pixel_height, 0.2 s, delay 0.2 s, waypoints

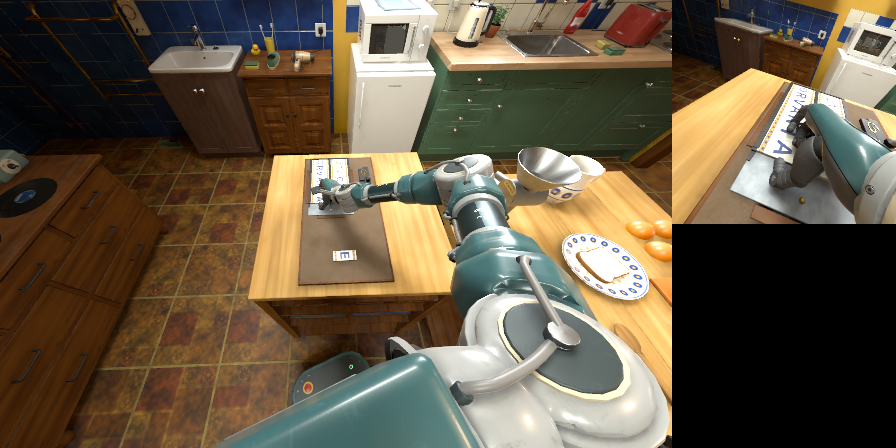R -66 664 571, -45 88 13, -5 -17 98, 28, tips 16 17 107, 16 76 108, 7 43 74, -10 40 66, -21 39 60. Base. Head -22 56. Camera 683, 0 83 56, 100 0 0

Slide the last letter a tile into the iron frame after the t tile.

R319192049499501500499t499501499i500500500m500500500r500500500l500500500 B500500500
